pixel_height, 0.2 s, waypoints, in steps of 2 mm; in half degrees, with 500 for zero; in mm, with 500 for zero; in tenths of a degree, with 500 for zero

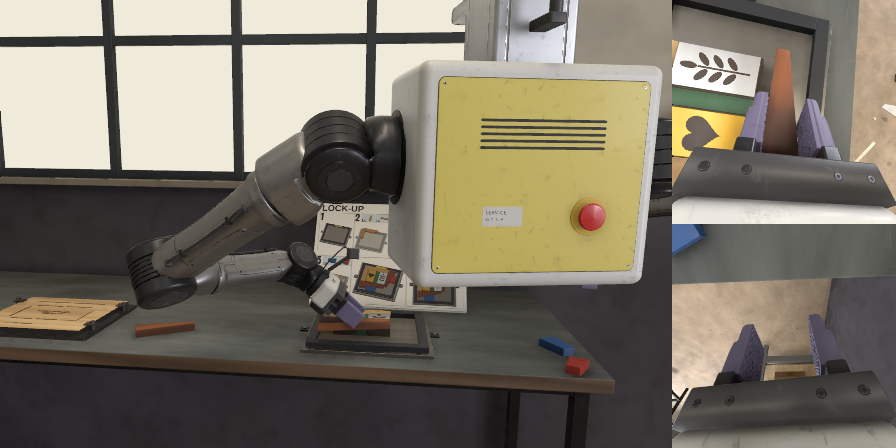R 587 314 1189, -10 99 0, -4 0 100, 49. L 47 372 1088, 76 64 -7, -9 0 -100, 33. Base. Camera 1288, 0 15 99, 100 -1 0

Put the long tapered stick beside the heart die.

R581279487 L355320452500501501467 B500500500
